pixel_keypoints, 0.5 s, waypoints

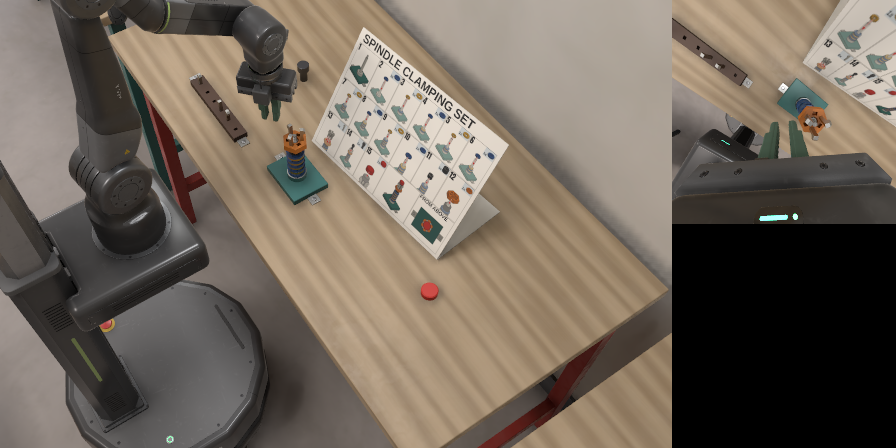R -135 -230 1597, 1 53 85, 97 20 -13, 13. Base. Camera 2249, 0 -55 -83

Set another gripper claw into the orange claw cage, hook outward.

R401266560397324554416317561 B500500500
